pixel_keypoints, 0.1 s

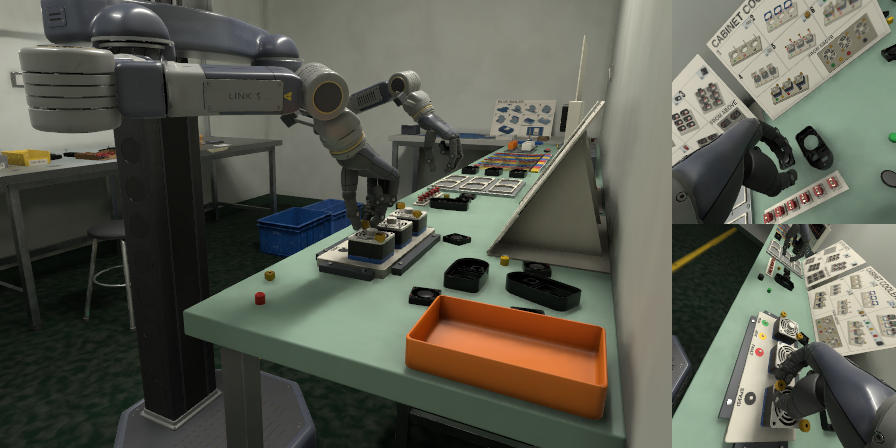R 47 -7 787, -1 97 26, 73 -17 67, 16, tips 14 31 124, 24 62 125, 6 63 126, -10 41 66, -22 39 59. L 271 -148 1212, -1 97 25, -88 -12 45, 22, tips 16 -28 125, 24 -65 125, 6 -65 125, -10 -40 66, -22 -40 59. Base. Camera 267, 0 -97 -26

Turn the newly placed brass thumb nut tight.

R530385500523496492532488508t500501500i500500500m500500500r500500501l500500500 L606343500597413498610414501t500500500i500500500m500500500r500500499l501500499 B500500500
